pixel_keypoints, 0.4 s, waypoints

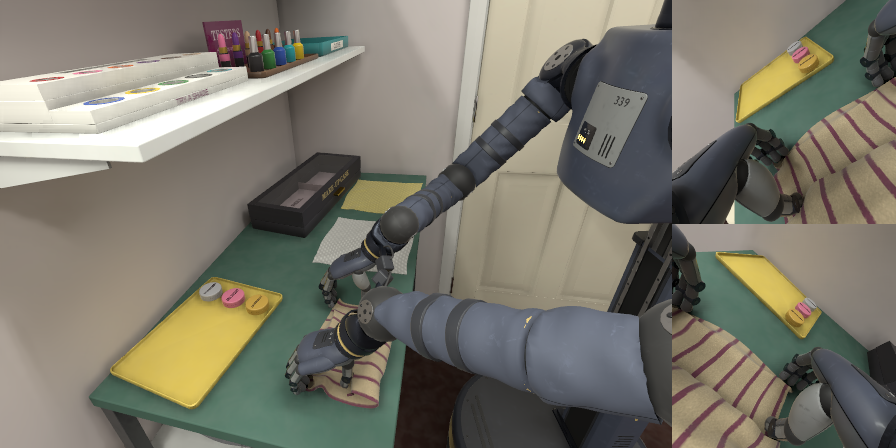R 23 173 787, 4 88 47, -98 -6 19, 52, tips 15 13 125, 21 81 126, 4 80 125, -13 81 122, -28 83 110. L -18 268 627, 6 84 53, 96 9 -26, 52, tips 15 -13 125, 21 -81 125, 4 -80 125, -13 -81 122, -28 -82 109. Base. Camera 1021, -6 -86 -50

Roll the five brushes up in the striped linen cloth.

R507549502526618503492613504t500500500i500500500m500500500r500501500l500500500 L482656505506733502468720503t500500500i500500500m500500500r500500500l500501500 B500500500
